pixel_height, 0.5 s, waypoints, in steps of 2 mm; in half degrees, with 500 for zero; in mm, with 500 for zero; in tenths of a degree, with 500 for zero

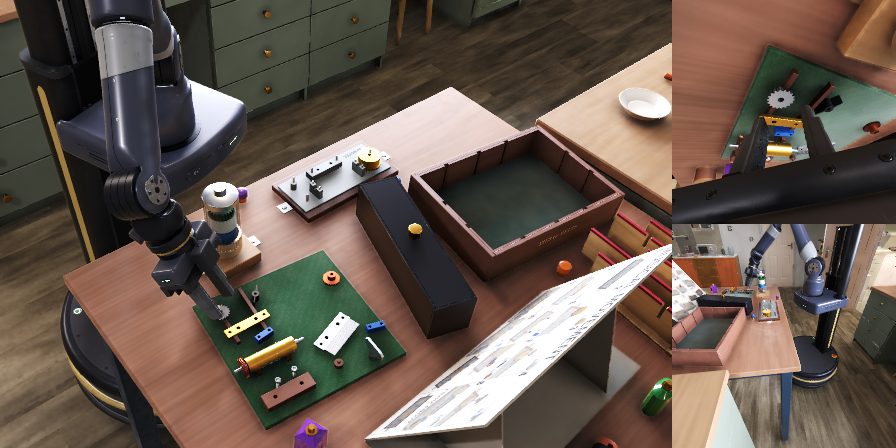R -136 853 655, 46 88 -13, 27 0 96, 36. Base. Camera 1745, 4 72 70, 100 -5 0

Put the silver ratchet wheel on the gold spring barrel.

R220303441500491500500 B500500500
